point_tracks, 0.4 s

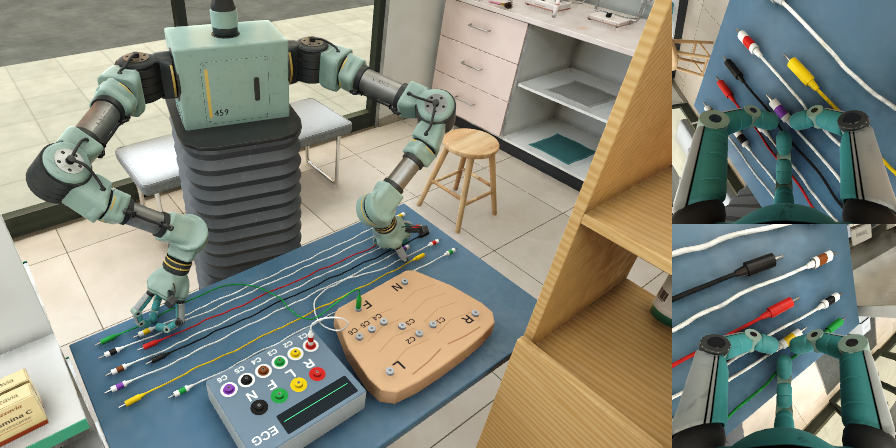R -419 233 1170, -42 89 20, -90 -44 7, 15, tips 0 -16 132, 13 8 132, -13 8 132. L 177 66 1422, 35 44 83, 32 78 -54, 16, tips 0 16 132, 14 -8 132, -14 -8 132. Base. Camera 929, 4 -79 -61
0: (169.5, 279.8, 1.146)
1: (157.6, 329.0, 1.169)
2: (144.1, 322.0, 1.171)
3: (0.000, -0.016, 0.132)
4: (0.013, 0.008, 0.132)
5: (-0.013, 0.008, 0.132)
10: (387.7, 228.2, 1.323)
11: (401.6, 252.0, 1.413)
12: (396.7, 241.7, 1.432)
13: (0.000, 0.016, 0.132)
14: (0.014, -0.008, 0.132)
15: (-0.014, -0.008, 0.132)
base: (0.000, 0.000, 0.000)

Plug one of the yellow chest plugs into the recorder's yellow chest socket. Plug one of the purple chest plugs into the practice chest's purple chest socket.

0: (168.8, 284.7, 1.152)
1: (157.0, 333.6, 1.174)
2: (143.6, 326.7, 1.177)
4: (0.014, 0.008, 0.133)
5: (-0.013, 0.008, 0.133)
10: (388.0, 231.4, 1.334)
11: (401.8, 254.8, 1.424)
12: (396.9, 244.5, 1.443)
13: (0.000, 0.016, 0.133)
14: (0.013, -0.008, 0.133)
15: (-0.014, -0.008, 0.133)
